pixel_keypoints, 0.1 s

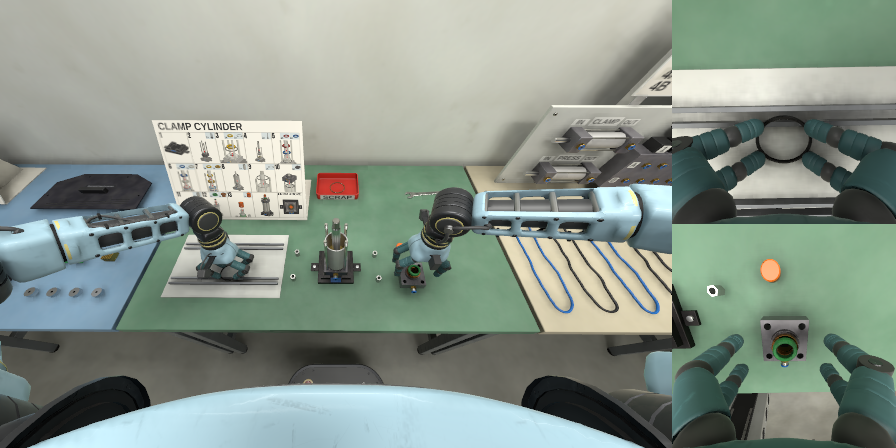R 206 107 590, 0 58 81, 100 2 -1, 83, tips 19 -50 131, 19 50 131, -19 50 131, -19 -50 131. L -299 142 656, -1 74 68, -100 -2 2, 34, tips 19 25 110, 19 -25 110, -19 -26 111, -19 26 110. Base. Head 0 54. Camera 619, 0 -58 -81

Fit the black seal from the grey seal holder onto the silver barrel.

R595525500558560500601561499t500500500i500500500m500500500r500500500 L381532502389573501401573502t500496498i500505497m500505498r500494497 B500500500
